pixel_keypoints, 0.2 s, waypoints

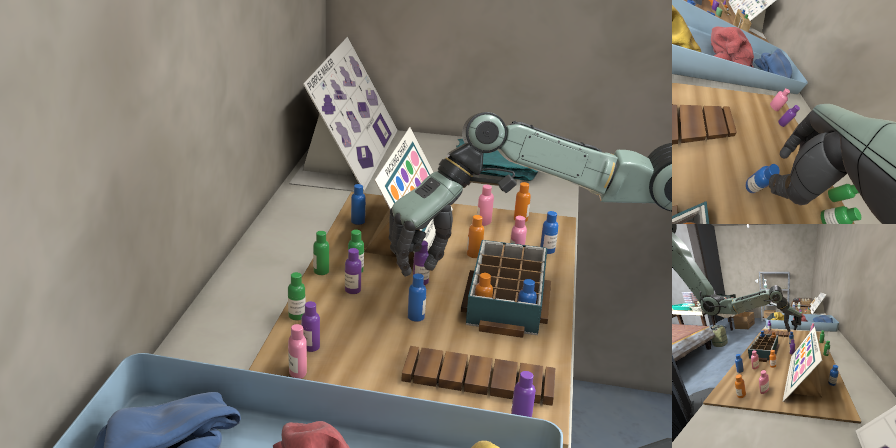R 148 73 1553, -5 90 44, -89 16 -42, 15, tips 19 32 148, 20 81 150, 8 52 89, -13 48 79. Base. Camera 908, 0 -89 -46

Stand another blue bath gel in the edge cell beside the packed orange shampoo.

R587481505590568506570574504t500500500i500500500m500500500r500500500 B500500500
